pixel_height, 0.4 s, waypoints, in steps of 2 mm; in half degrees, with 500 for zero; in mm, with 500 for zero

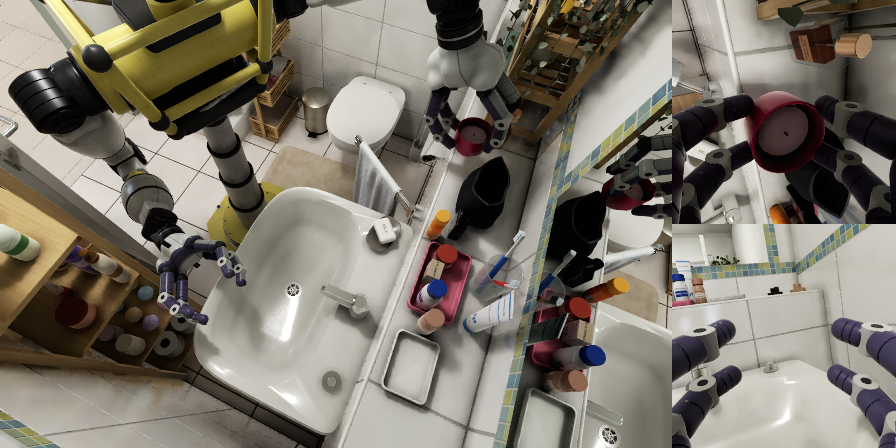R -296 887 228, 67 -26 -70, -68 15 -71, 104, tips 29 -65 235, 29 64 234, -29 64 234, -29 -64 234. L 337 668 563, 38 89 -23, 76 -45 -47, 64, tips 30 45 233, 29 -45 234, -29 -44 234, -29 44 233. Camera 1902, 1 90 43, 100 -1 0

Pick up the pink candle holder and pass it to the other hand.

R214294507500500500501t500500500i500500500m500500500r500500500 L447124635501552502485t500490498i500516496m500515496r500485497
